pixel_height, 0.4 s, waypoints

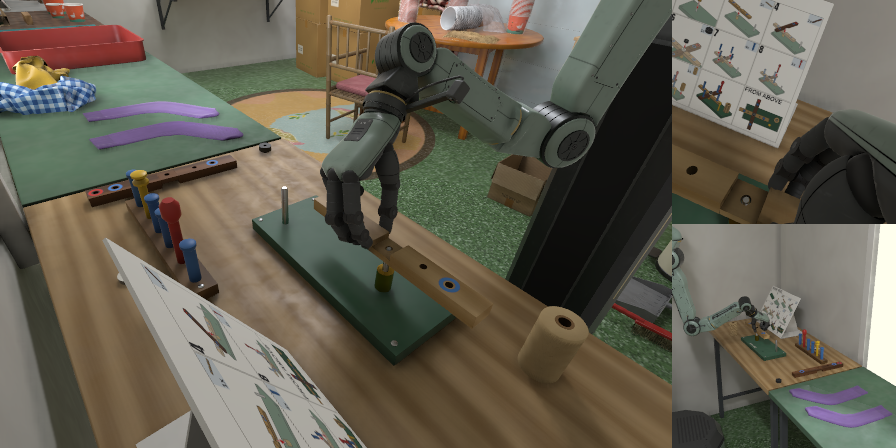R 69 338 452, 20 94 -26, -78 -1 -62, 29, tips 19 30 149, 31 78 150, 9 78 150, -14 52 68. Base. Camera 448, 3 59 81, 100 -5 0

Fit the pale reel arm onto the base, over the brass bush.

R368243084500500500485t504538486i497482493m498482492r500499500
